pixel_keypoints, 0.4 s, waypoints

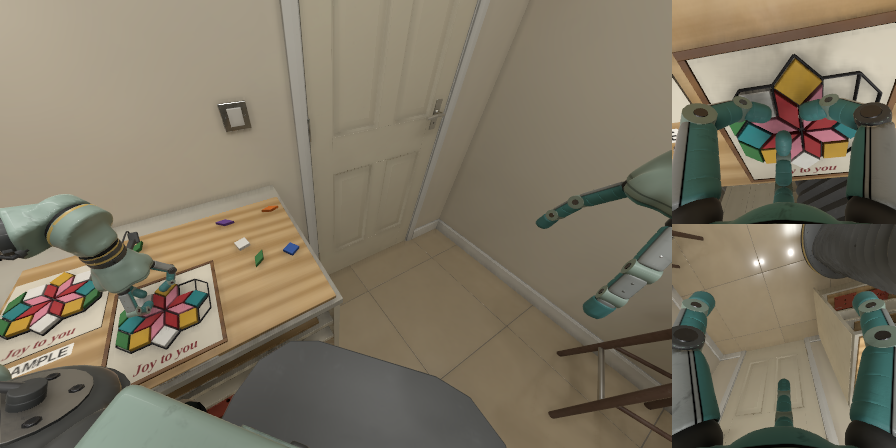R 338 49 280, 0 74 68, -96 -19 20, 142, tips 0 -82 147, 71 41 147, -71 41 147. L -430 172 526, 0 73 68, 65 -52 56, 31, tips 0 26 133, 19 -12 133, -19 -12 133. Base. Camera 524, 0 -73 -68

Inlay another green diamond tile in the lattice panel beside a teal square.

R868433502 L269501660314545624286554650t500505500i507496500m493496500 B500500500
